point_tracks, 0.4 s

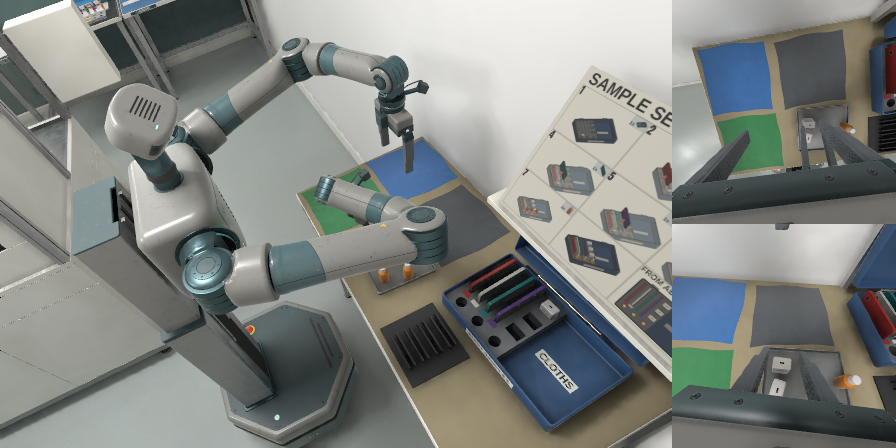R 174 -18 1237, 75 27 61, 26 72 -65, 54. L 177 -202 1177, 18 62 77, 40 67 -63, 128. Base. Camera 1078, -18 -62 -77
0: (364.5, 205.5, 1.164)
1: (387.7, 208.8, 1.261)
2: (396.3, 226.0, 1.213)
10: (392.8, 120.1, 1.085)
11: (408.6, 168.3, 1.130)
12: (383.6, 139.9, 1.223)
base: (0.000, 0.000, 0.000)

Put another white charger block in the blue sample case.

0: (366.4, 208.0, 1.174)
1: (389.2, 210.9, 1.271)
2: (397.9, 228.1, 1.223)
10: (393.1, 120.3, 1.084)
11: (408.8, 168.5, 1.130)
12: (383.8, 140.0, 1.223)
base: (0.000, 0.000, 0.001)
